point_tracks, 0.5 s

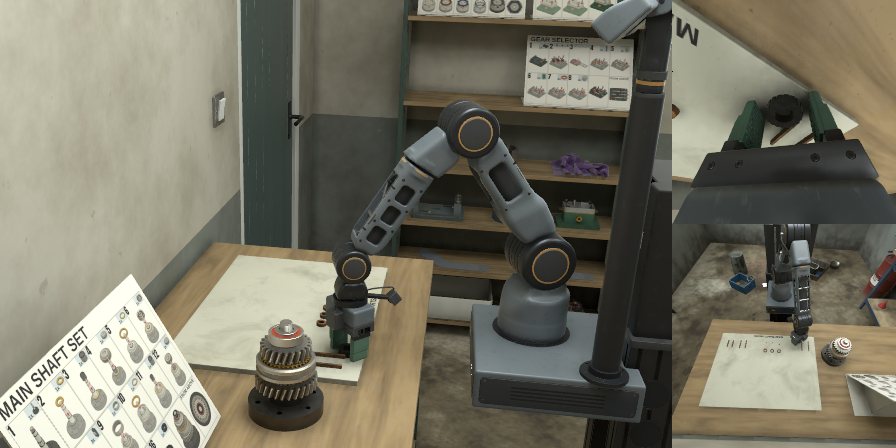R 26 251 1583, -2 94 34, 59 28 -76, 56. Base. Camera 793, 2 -94 -34
0: (349.4, 292.6, 1.543)
1: (336.8, 339.0, 1.612)
2: (359.1, 354.0, 1.555)
base: (0.000, 0.000, 0.000)

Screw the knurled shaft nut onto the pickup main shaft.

0: (349.4, 292.5, 1.543)
1: (343.4, 343.4, 1.595)
2: (352.1, 349.2, 1.572)
